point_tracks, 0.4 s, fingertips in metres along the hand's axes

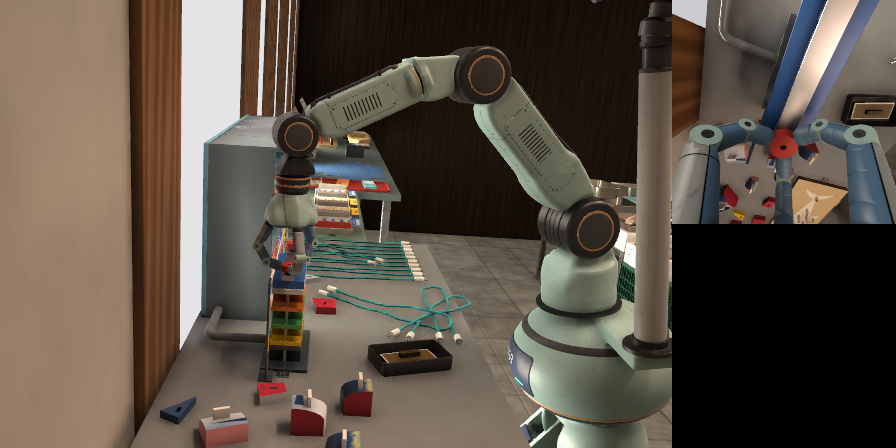R -86 87 1182, -6 97 24, 99 9 -14, 24, tips 0 -21 131, 17 10 131, -17 10 131. Base. Camera 577, 7 -97 -25
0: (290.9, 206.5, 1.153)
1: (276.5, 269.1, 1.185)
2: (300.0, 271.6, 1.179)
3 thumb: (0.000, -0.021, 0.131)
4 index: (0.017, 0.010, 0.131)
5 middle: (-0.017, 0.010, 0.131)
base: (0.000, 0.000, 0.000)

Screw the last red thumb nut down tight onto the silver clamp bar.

0: (290.9, 205.8, 1.154)
1: (283.4, 267.5, 1.193)
2: (292.6, 271.9, 1.172)
3 thumb: (0.000, -0.013, 0.127)
4 index: (0.004, 0.002, 0.122)
5 middle: (-0.004, 0.003, 0.121)
